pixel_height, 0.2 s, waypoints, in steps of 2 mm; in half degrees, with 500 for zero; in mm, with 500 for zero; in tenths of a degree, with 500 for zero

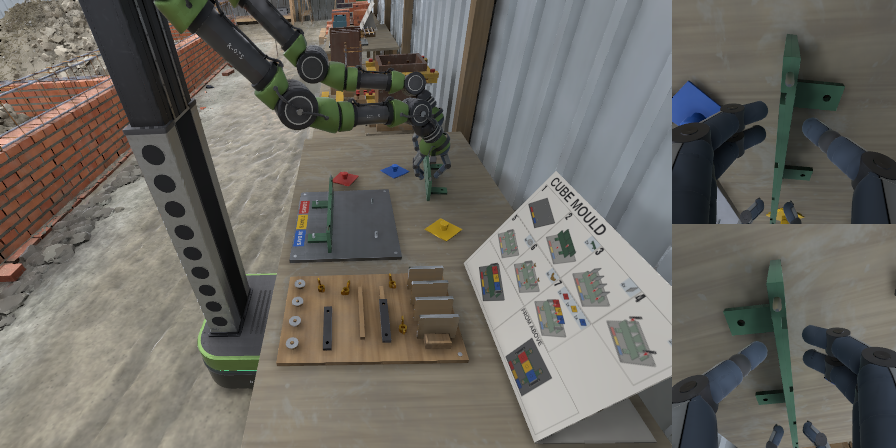R 272 580 1016, 1 98 21, -99 -2 15, 30, tips 0 -23 145, 12 24 146, -12 23 146. L 300 581 1190, -5 98 -20, 99 2 -16, 30, tips 0 25 145, 12 -22 147, -12 -23 147. Base. Camera 1500, -3 60 80, 100 6 0

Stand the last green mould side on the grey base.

R428177451500502499492t500505500i500496500m500496500 L426153451500500500491t500496500i500506500m500505500 B500499500
